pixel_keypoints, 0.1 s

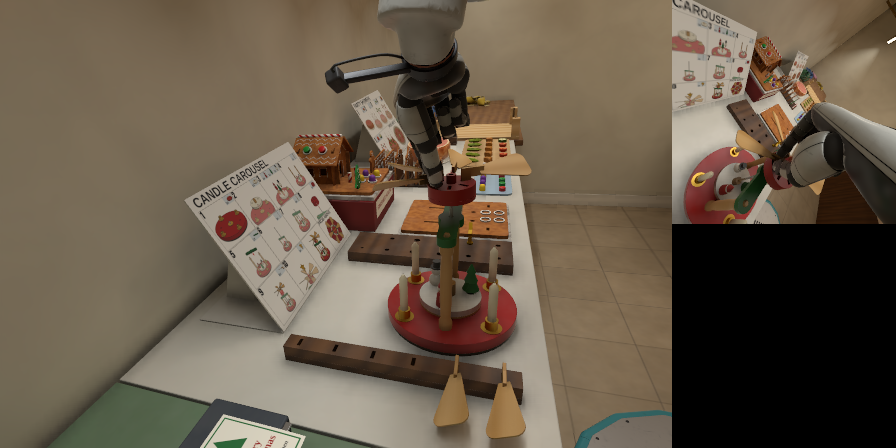R 155 -83 641, 33 82 46, 1 -49 87, 0, tips 21 54 177, 24 79 178, 9 64 89, -14 61 80, -31 60 72. Base. Camera 485, -10 -91 -41

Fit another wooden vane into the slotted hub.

R577315500596426497594418504t501493500i499506500m500500503r500500505l500499502
